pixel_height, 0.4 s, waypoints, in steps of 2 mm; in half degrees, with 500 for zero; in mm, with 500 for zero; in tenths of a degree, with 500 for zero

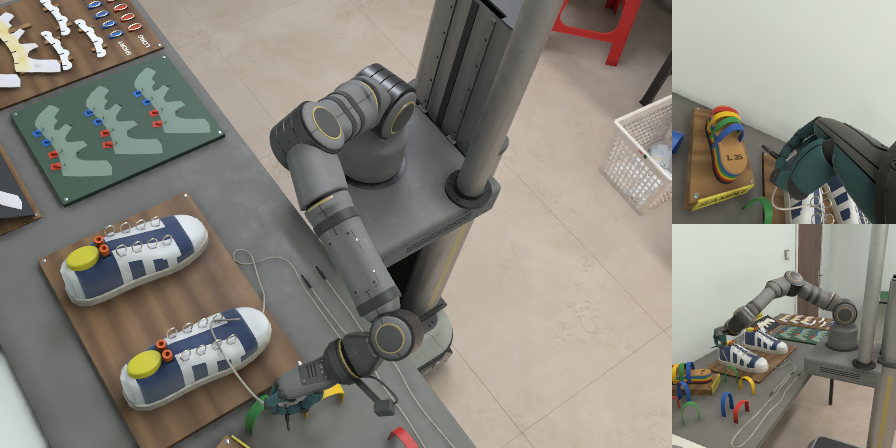R 27 1107 397, -25 95 -19, -95 -27 -13, 0, tips 15 32 90, 16 45 91, 6 38 53. Base. Camera 2103, 8 83 55, 100 -9 0

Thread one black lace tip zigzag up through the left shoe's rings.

R265368498488571489500t501507497i501494497m500500500
